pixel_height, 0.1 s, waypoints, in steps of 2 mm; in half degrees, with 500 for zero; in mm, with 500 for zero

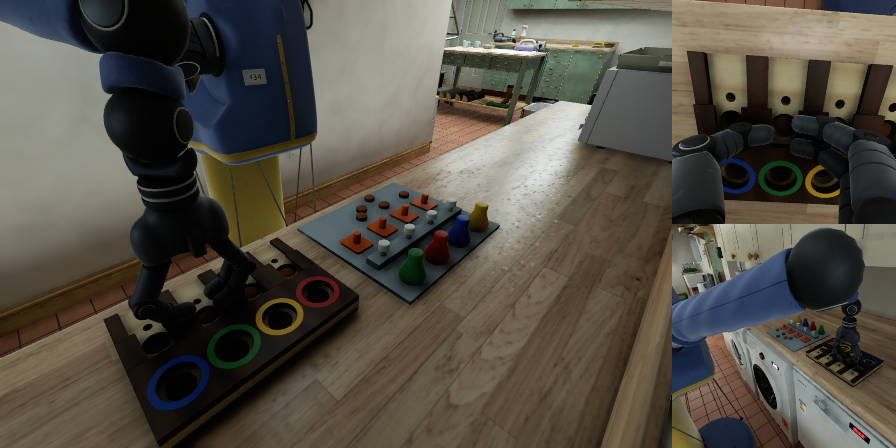R -188 357 331, 0 100 0, 72 0 69, 19, tips 0 -24 159, 15 18 161, -15 18 160. Camera 1310, 0 54 84, 100 -1 0

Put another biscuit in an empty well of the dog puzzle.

R220287483500500500517t500494500i500510500m500510500
